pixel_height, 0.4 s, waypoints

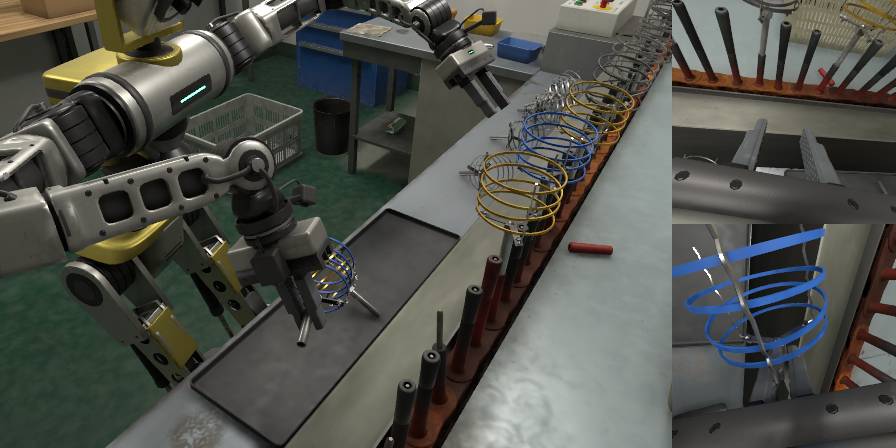R -22 476 461, 37 89 -25, 89 -42 -17, 11. L 307 386 928, 59 63 -51, -67 3 -74, 40. Base. Camera 682, 1 58 81, 100 -2 0

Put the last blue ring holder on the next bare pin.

R330300254514557450489 L495105296 B500500500
